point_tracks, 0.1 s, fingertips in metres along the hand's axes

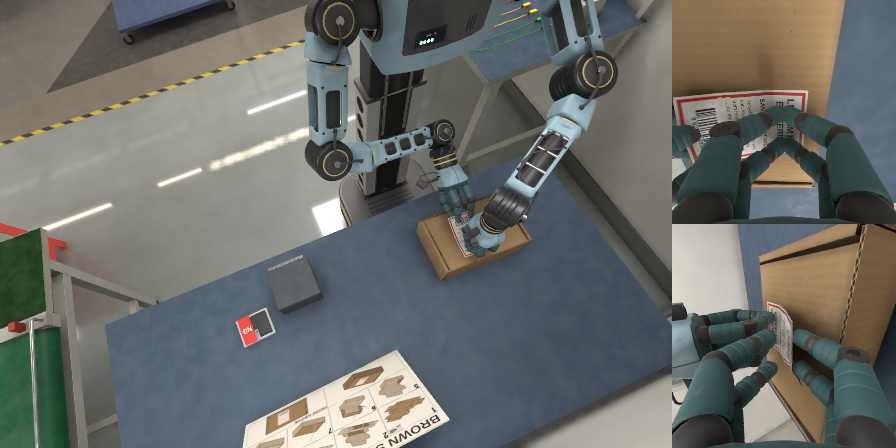R 334 -25 967, 33 94 13, -12 -10 99, 14, tips 18 -15 131, 19 15 131, -19 17 132, -19 -15 131. L 366 51 951, 6 40 92, 35 85 -39, 0, tips 18 4 129, 19 -5 130, -19 -3 130, -19 5 130. Base. Camera 1811, -7 -39 -92
0: (447.4, 170.6, 0.951)
1: (463.3, 214.0, 0.950)
2: (457.5, 213.1, 0.984)
3 thumb: (0.018, -0.015, 0.131)
4 index: (0.019, 0.015, 0.131)
5 middle: (-0.019, 0.017, 0.132)
6 ring: (-0.019, -0.015, 0.131)
10: (489.5, 224.5, 0.841)
11: (476.4, 245.9, 0.947)
12: (472.6, 239.2, 0.955)
13 thumb: (0.018, 0.004, 0.129)
14 index: (0.019, -0.005, 0.130)
15 middle: (-0.019, -0.003, 0.130)
16 ring: (-0.019, 0.005, 0.130)
base: (0.000, 0.000, 0.000)

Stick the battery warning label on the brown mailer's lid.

0: (446.1, 168.2, 0.953)
1: (462.3, 211.4, 0.953)
2: (456.5, 210.6, 0.986)
5 middle: (-0.019, 0.014, 0.131)
10: (488.7, 225.2, 0.845)
11: (476.1, 246.3, 0.951)
12: (472.3, 239.7, 0.959)
13 thumb: (0.018, -0.023, 0.111)
14 index: (0.019, 0.034, 0.096)
15 middle: (-0.019, 0.036, 0.095)
16 ring: (-0.019, -0.034, 0.096)
